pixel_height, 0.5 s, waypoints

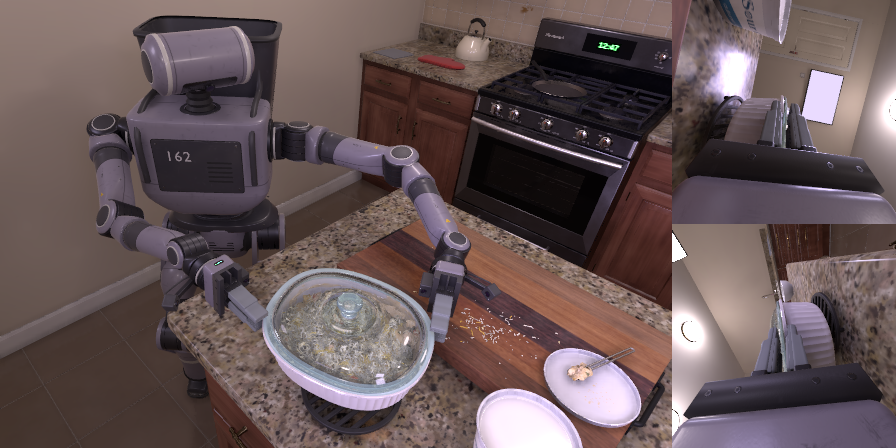R -109 578 544, 73 13 -67, -10 99 9, 13. L 199 578 529, -30 10 -95, -3 -99 -10, 12. Camera 707, 3 57 82, 100 -4 0

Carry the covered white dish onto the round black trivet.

R254327119497504498487 L435345121496504502488
